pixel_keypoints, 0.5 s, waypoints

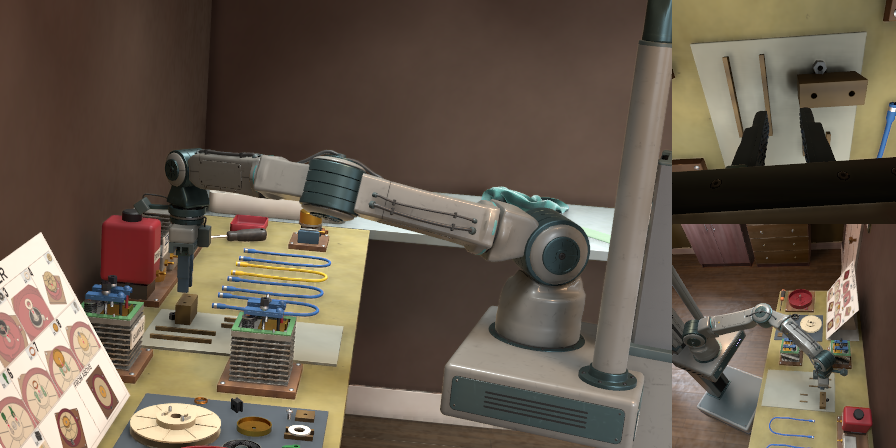R -288 113 2025, -6 97 24, 4 -24 97, 28. Base. Camera 1533, 8 -97 -24

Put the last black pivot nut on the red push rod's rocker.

R337510527332604527337593526 B500500500
